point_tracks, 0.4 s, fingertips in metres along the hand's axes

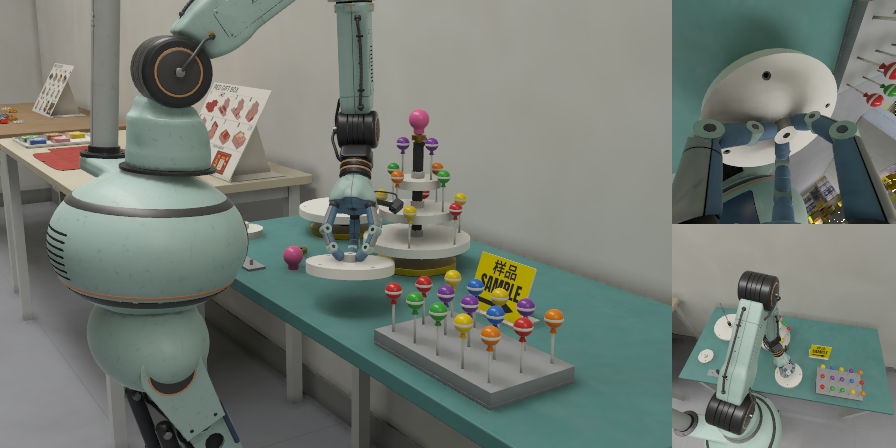R 26 57 1438, -7 94 -33, -11 -34 -94, 20, tips 0 -17 134, 18 7 144, -17 7 144. Base. Camera 499, 0 -97 -24
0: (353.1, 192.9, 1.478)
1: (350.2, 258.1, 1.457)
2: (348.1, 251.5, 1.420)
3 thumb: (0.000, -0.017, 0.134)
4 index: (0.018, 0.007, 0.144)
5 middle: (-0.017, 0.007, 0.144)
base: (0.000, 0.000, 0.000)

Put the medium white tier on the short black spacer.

0: (345.8, 177.6, 1.495)
1: (344.6, 240.6, 1.466)
2: (344.1, 236.2, 1.443)
3 thumb: (0.000, -0.013, 0.132)
4 index: (0.001, 0.000, 0.135)
5 middle: (-0.001, 0.001, 0.135)
